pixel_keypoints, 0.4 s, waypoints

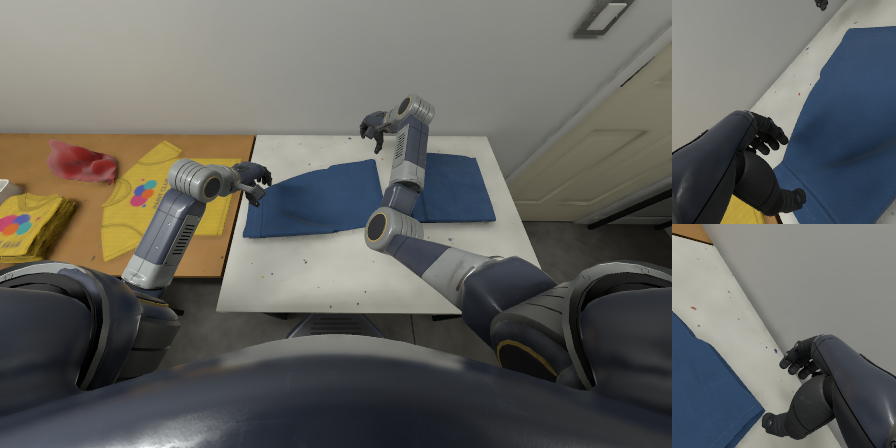R 117 -277 758, -1 35 93, -49 -82 30, 60, tips 15 9 124, 21 84 125, 4 84 126, -13 84 122, -28 87 109. L -216 -92 654, 0 41 91, -28 88 -39, 60, tips 15 -9 124, 21 -84 126, 4 -85 125, -13 -85 122, -28 -87 109. Base. Head 0 63. Camera 1475, 0 -45 -89

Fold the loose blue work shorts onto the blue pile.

R541336484543395481526368487t500500500i500500500m500500500r500500500l500501500 L414429460420489457435451469t500500500i500501500m500500500r500500500l500500500 B500500500
